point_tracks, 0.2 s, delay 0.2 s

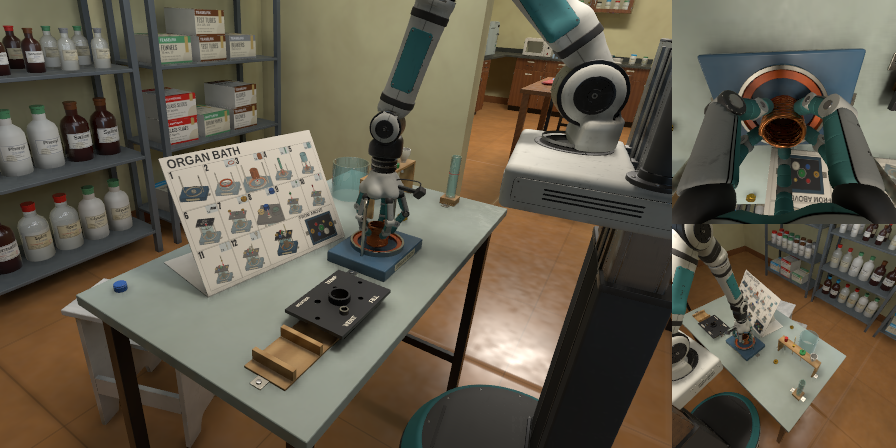R 103 8 1100, -5 90 43, -100 -4 -2, 48, tips 0 -34 146, 31 -10 147, 18 25 146, -18 26 146, -31 -10 147. Base. Camera 552, 5 -90 -43
0: (381.4, 180.4, 1.049)
1: (390.7, 226.9, 1.101)
2: (363.1, 225.8, 1.099)
3: (0.000, -0.034, 0.146)
4: (0.031, -0.010, 0.147)
5: (0.018, 0.025, 0.146)
6: (-0.018, 0.026, 0.146)
7: (-0.031, -0.010, 0.147)
base: (0.000, 0.000, 0.000)

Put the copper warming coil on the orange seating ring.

0: (381.5, 180.2, 1.049)
1: (391.6, 226.8, 1.101)
2: (362.2, 225.5, 1.099)
3: (0.000, -0.037, 0.147)
4: (0.033, -0.011, 0.147)
5: (0.020, 0.027, 0.147)
6: (-0.020, 0.027, 0.147)
7: (-0.034, -0.011, 0.147)
